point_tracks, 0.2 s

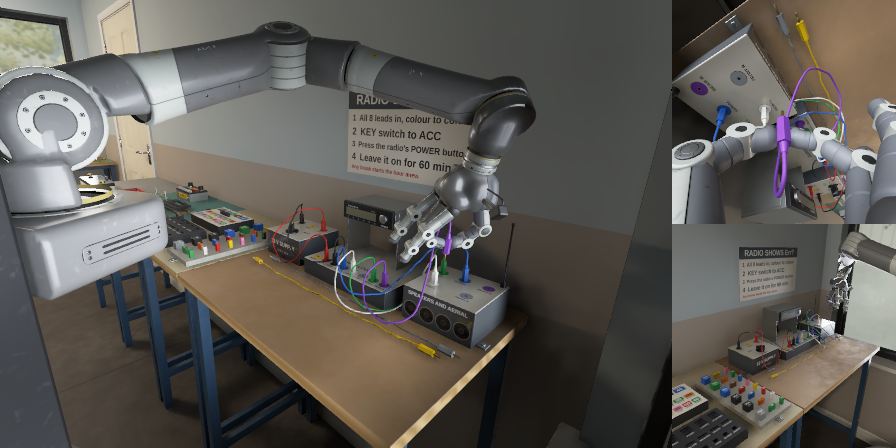R 221 45 738, -17 83 53, -97 -4 -25, 6, tips 0 -17 157, 30 97 175, 0 13 160, -30 99 174. Base. Camera 1323, 1 -96 -29
0: (465.2, 193.5, 0.674)
1: (449.4, 245.1, 0.741)
2: (437.9, 244.8, 0.734)
3: (0.000, -0.017, 0.157)
4: (0.030, 0.097, 0.175)
5: (0.000, 0.013, 0.160)
6: (-0.030, 0.099, 0.174)
base: (0.000, 0.000, 0.000)

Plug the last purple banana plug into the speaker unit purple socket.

0: (481.3, 187.6, 0.687)
1: (468.5, 237.7, 0.758)
2: (458.9, 236.7, 0.758)
3: (0.000, 0.002, 0.145)
4: (0.030, 0.095, 0.176)
5: (0.000, -0.018, 0.138)
6: (-0.030, 0.095, 0.176)
